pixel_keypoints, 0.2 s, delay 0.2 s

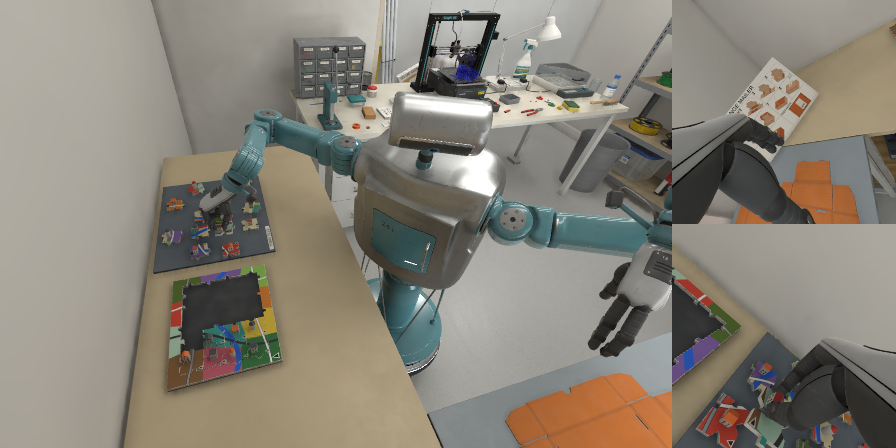R -342 5 976, -6 73 68, -97 12 -22, 1, tips 15 35 125, 16 58 126, 7 44 64. L 431 151 536, -5 73 68, 58 -53 62, 96, tips 15 12 123, 21 -106 124, 4 -106 125. Base. Camera 1578, 5 -73 -68

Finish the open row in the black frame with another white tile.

R361497400374544408369546409t501508498i501492498m500500500 L816567500 B500500500
